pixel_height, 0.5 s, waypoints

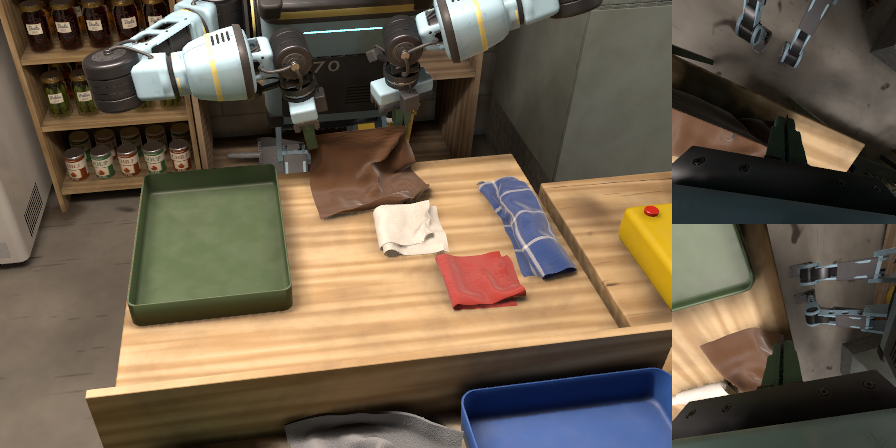R -59 744 1206, 14 98 16, -14 -14 98, 2. L 122 739 1246, 5 98 19, 93 -11 36, 2. Base. Camera 832, -1 62 78, 100 1 0

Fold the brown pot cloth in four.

R311140092502500501501 L404127096505540505498 B500500500
